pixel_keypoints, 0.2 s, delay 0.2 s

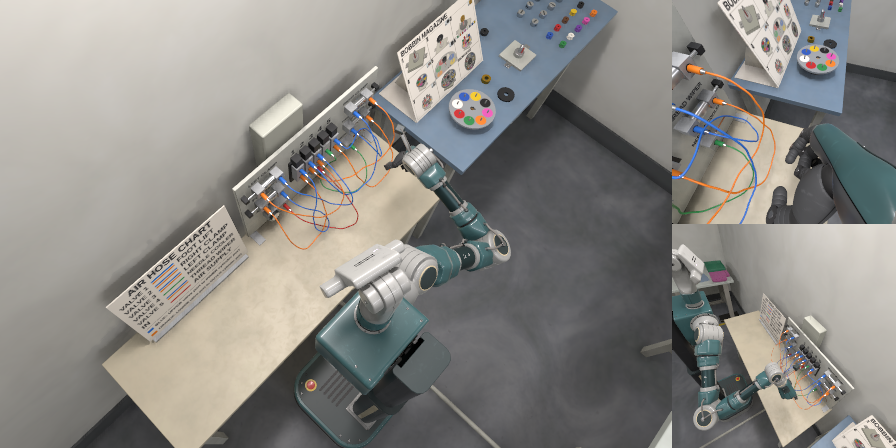R 178 -193 1650, -58 21 79, 66 -45 60, 18, tips 17 24 107, 17 70 108, 6 44 74, -10 40 66, -21 39 60. Base. Camera 1702, 4 -39 -92

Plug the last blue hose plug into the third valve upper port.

done
